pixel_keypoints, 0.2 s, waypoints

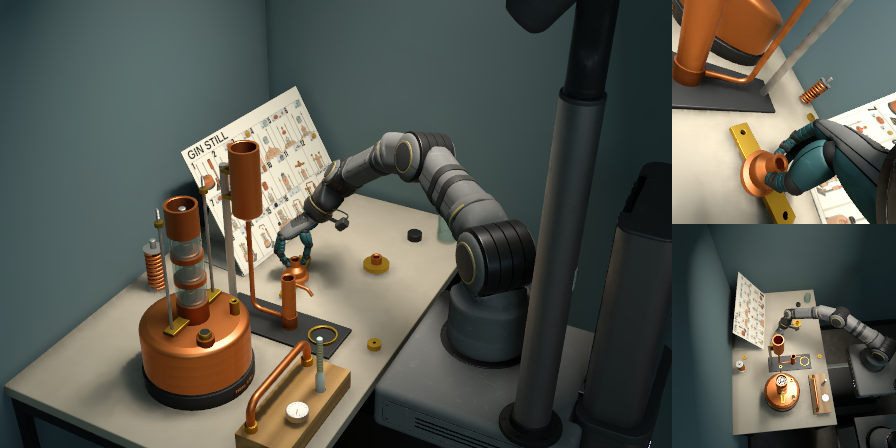R -88 79 1872, 1 85 53, -99 6 -8, 19, tips 12 22 105, 18 54 105, 3 53 105. Base. Camera 1841, 0 -85 -53

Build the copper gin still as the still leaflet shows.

R456482500463554500453554500t502519493i499491496m500498498
